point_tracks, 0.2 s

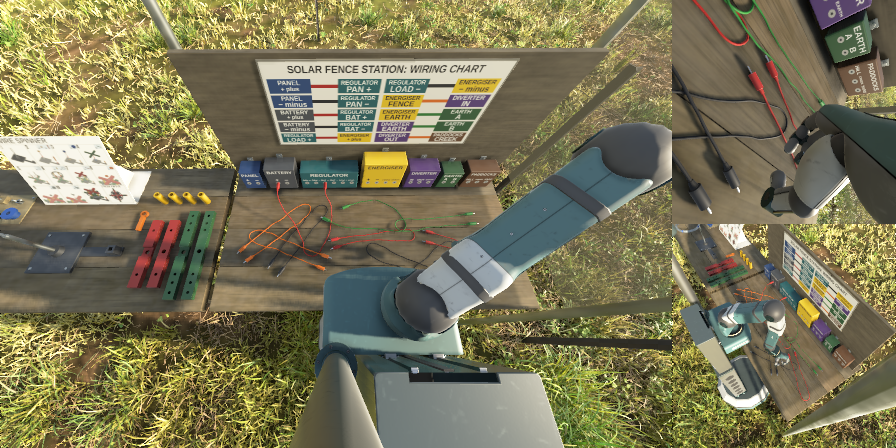R 454 145 835, 33 69 65, 26 -72 64, 16, tips 17 25 106, 17 68 107, 6 44 74. Base. Head 0 64. Camera 899, 0 -44 -90
0: (457.7, 241.4, 0.757)
1: (457.4, 265.8, 0.824)
2: (456.5, 257.8, 0.846)
3: (0.017, 0.025, 0.106)
4: (0.017, 0.068, 0.107)
5: (0.006, 0.044, 0.074)
base: (0.000, 0.000, 0.000)
head: (0.001, 1.116)

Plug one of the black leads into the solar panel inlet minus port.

0: (455.6, 248.1, 0.764)
1: (457.0, 270.8, 0.832)
2: (457.0, 262.6, 0.852)
3: (0.017, 0.026, 0.106)
